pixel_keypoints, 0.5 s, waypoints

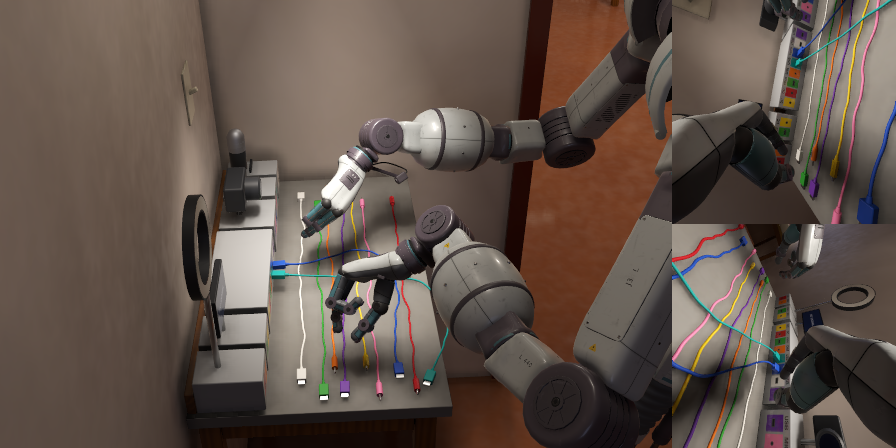R -57 5 1741, -63 60 49, -27 43 -86, 7, tips 21 38 153, 24 77 155, 9 54 93. L 23 192 1460, -35 94 2, 86 33 -39, 8, tips 21 -38 153, 23 -78 155, 9 -54 93. Base. Camera 1084, -4 -82 -57

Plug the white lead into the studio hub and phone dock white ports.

R498417526484453545474461548t500500500i499501500m500500500 L507565502502663497485657494t500499500i500499500m500500500 B500500500
